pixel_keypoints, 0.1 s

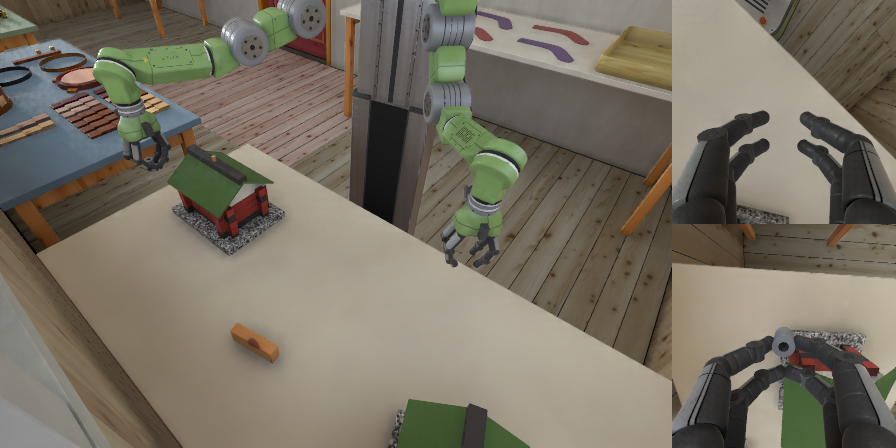R -490 -161 1009, -1 72 69, 59 -56 59, 16, tips 18 -16 146, 18 16 146, -18 7 142, -18 -6 142. L 291 73 851, 0 72 70, 100 2 -2, 33, tips 19 25 146, 18 -24 147, -18 -25 147, -18 25 146. Base. Camera 756, 0 -72 -70

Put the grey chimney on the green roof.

R309331442322399451329393443t500512495i500484493m500495498r500505498 L640489500637547500617546500t500500500i500500500m500500500r500499500 B500500500
